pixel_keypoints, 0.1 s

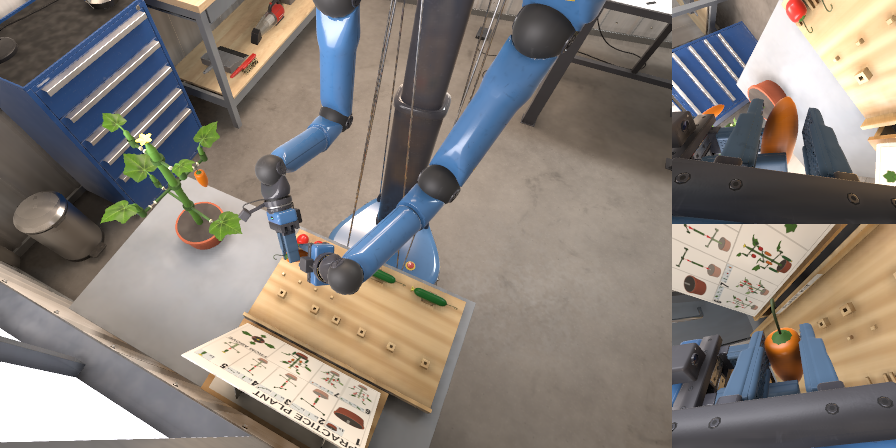R -116 81 961, 20 95 22, -45 -11 89, 31. L -79 83 974, -44 -12 89, -4 99 11, 39. Base. Camera 1158, -2 -49 -87

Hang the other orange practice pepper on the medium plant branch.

R444479500456546515453545486 L490563487 B500500500
